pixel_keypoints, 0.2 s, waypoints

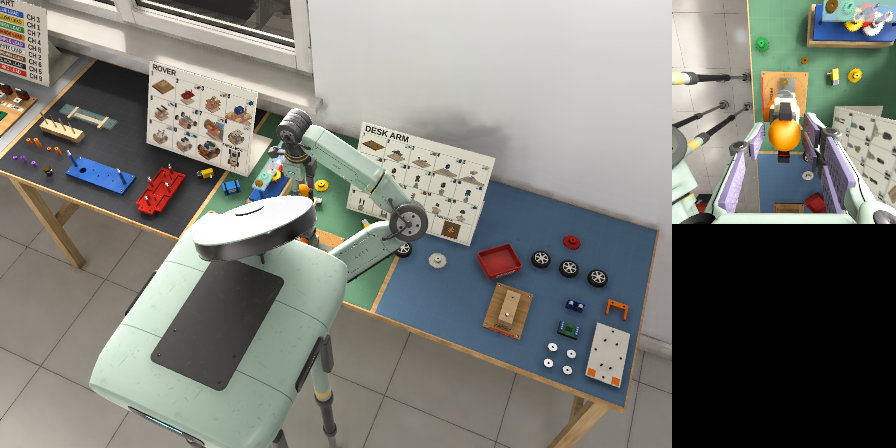R -94 -95 1720, 3 58 82, 39 -76 52, 48. Base. Camera 1669, -3 -57 -82

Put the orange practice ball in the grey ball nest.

R461397491
